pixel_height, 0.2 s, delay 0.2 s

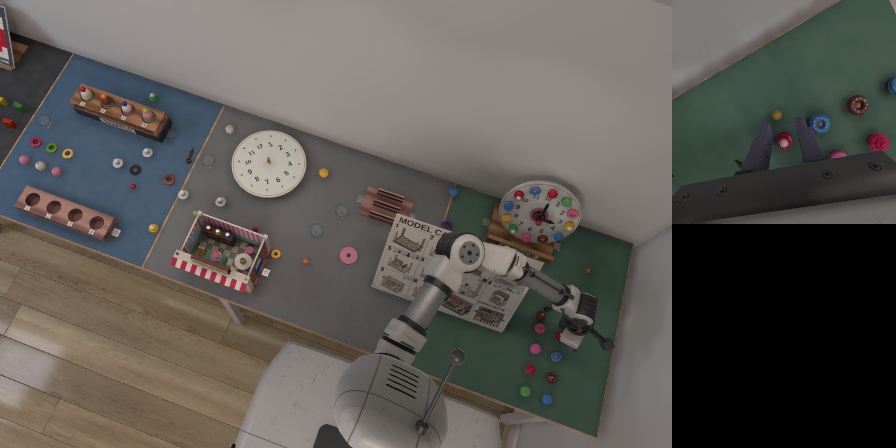R 714 1588 262, 28 94 -19, -58 0 -82, 31. Base. Camera 1643, 3 94 35, 100 -3 0

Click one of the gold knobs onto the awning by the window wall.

R574341027 B500500500
